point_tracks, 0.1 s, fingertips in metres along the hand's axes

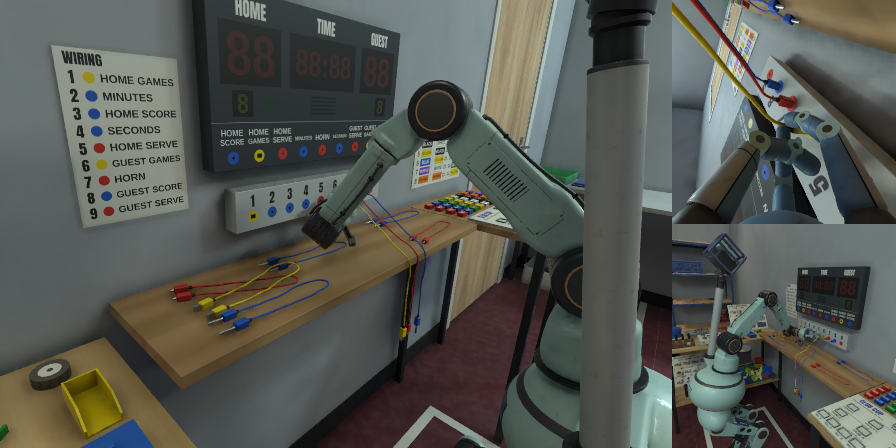R 30 -68 1081, 24 -31 92, -97 -12 21, 16, tips 0 28 102, 9 4 147, -10 5 147. Base. Camera 1262, 5 -95 -32
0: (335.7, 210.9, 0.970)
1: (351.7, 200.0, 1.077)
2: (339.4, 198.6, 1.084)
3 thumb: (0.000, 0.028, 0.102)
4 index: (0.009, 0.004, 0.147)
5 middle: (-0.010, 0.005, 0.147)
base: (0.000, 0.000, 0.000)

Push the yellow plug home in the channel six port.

0: (335.8, 210.8, 0.970)
1: (351.0, 199.7, 1.077)
2: (340.3, 198.5, 1.084)
3 thumb: (0.000, 0.028, 0.100)
4 index: (-0.008, 0.001, 0.139)
5 middle: (0.006, -0.001, 0.139)
